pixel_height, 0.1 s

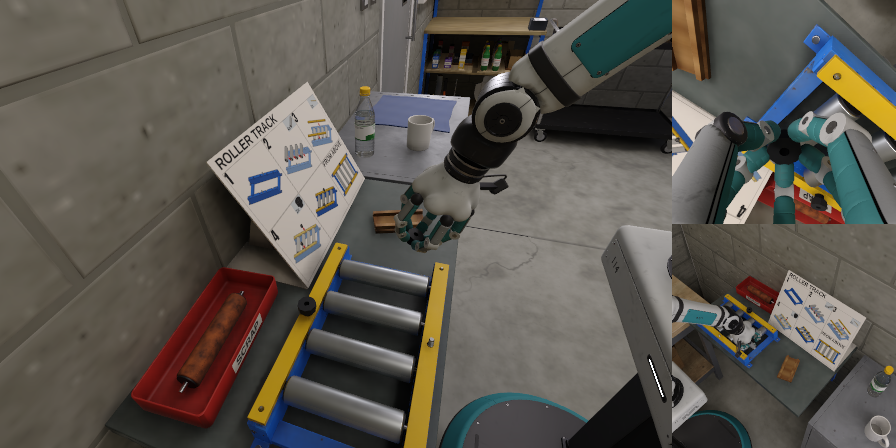R 122 401 457, -31 94 16, -59 -6 -81, 24, tips 0 -19 146, 19 -6 146, 12 17 146, -12 17 147, -19 -6 146. Base. Camera 527, -3 63 77, 100 5 0

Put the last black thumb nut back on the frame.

R412242127511464500485t500513493i484506491m490485490r510484490l517506491 B500500500
